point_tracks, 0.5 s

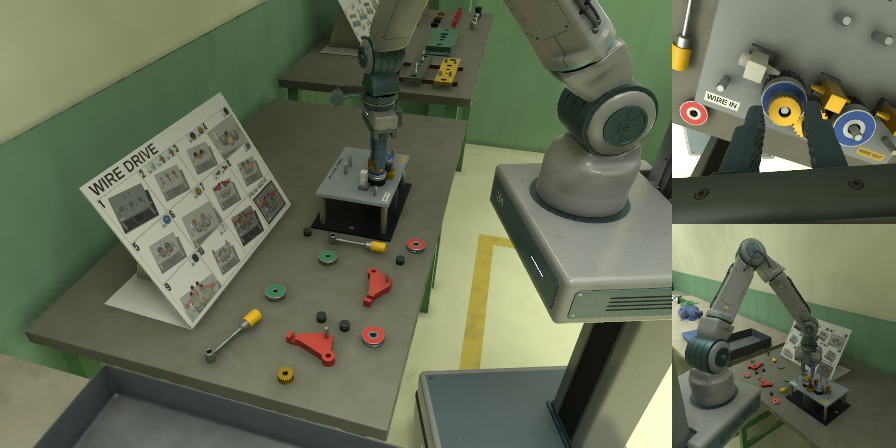R 89 -139 1099, 2 81 59, -18 -58 80, 30. Base. Camera 677, -1 -81 -58
0: (378.3, 105.2, 1.028)
1: (379.5, 163.6, 1.079)
2: (373.9, 152.6, 1.119)
base: (0.000, 0.000, 0.000)

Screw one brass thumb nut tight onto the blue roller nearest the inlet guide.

0: (378.0, 105.4, 1.028)
1: (387.9, 159.3, 1.094)
2: (365.1, 157.0, 1.104)
